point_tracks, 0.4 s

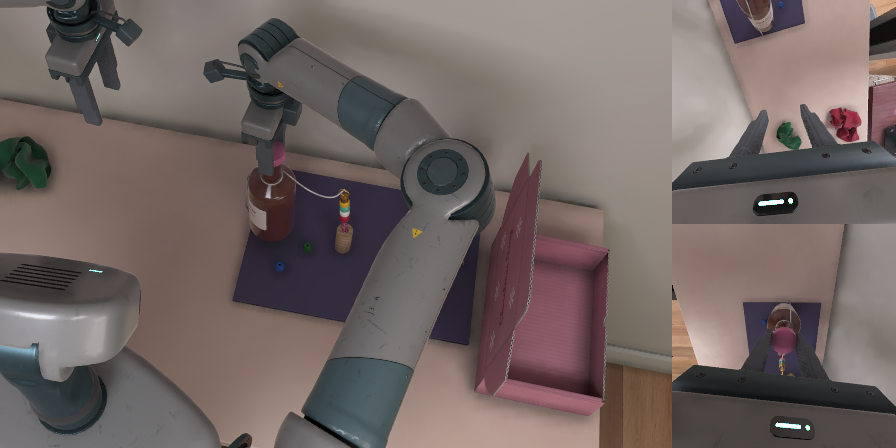R -106 -113 1355, -6 48 88, 31 -83 47, 43. L -360 -192 1270, -6 48 88, -26 84 -47, 60. Base. Camera 1411, 7 -48 -88
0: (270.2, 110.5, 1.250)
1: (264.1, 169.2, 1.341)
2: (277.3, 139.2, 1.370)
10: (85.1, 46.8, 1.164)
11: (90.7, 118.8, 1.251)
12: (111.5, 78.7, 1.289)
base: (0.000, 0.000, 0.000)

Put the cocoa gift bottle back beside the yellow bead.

0: (306.4, 98.2, 1.262)
1: (298.9, 154.8, 1.355)
2: (309.4, 130.0, 1.380)
10: (85.1, 46.9, 1.164)
11: (90.6, 118.9, 1.250)
12: (111.4, 78.9, 1.288)
